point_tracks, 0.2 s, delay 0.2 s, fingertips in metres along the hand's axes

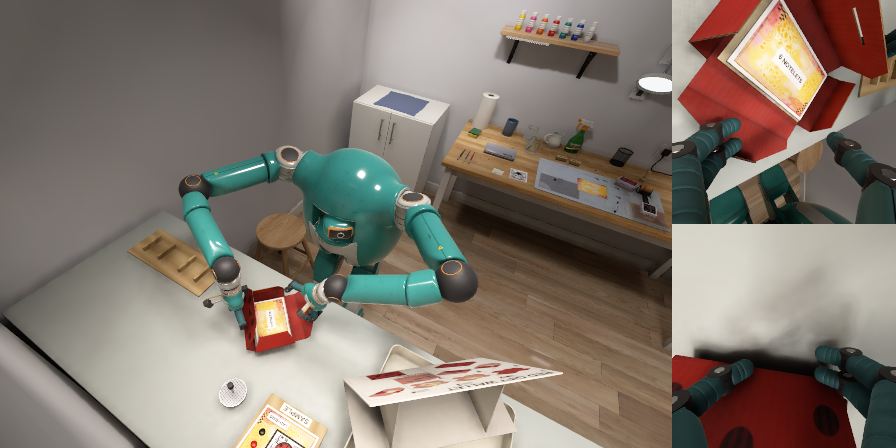R -315 298 1038, -6 74 67, -50 -60 62, 59, tips 0 -38 137, 12 37 138, -12 38 138. L -121 251 1033, -53 35 78, -62 -79 -7, 88, tips 0 53 146, 12 -52 147, -12 -52 147. Base. Camera 981, 7 -73 -68
0: (231.6, 293.4, 0.957)
1: (241.1, 325.4, 1.013)
2: (233.6, 306.2, 1.062)
3 thumb: (0.000, -0.038, 0.137)
4 index: (0.012, 0.037, 0.138)
5 middle: (-0.012, 0.038, 0.138)
10: (315.2, 294.8, 0.940)
11: (286.8, 288.4, 1.029)
12: (307.8, 314.3, 1.036)
13 thumb: (0.000, 0.053, 0.146)
14 index: (0.012, -0.052, 0.147)
15 middle: (-0.012, -0.052, 0.147)
base: (0.000, 0.000, 0.000)

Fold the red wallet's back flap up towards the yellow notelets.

0: (232.0, 293.1, 0.958)
1: (241.5, 325.2, 1.014)
2: (233.9, 305.8, 1.063)
3 thumb: (0.000, -0.039, 0.137)
4 index: (0.012, 0.038, 0.138)
10: (315.2, 294.9, 0.940)
11: (286.8, 288.4, 1.030)
12: (307.9, 314.4, 1.037)
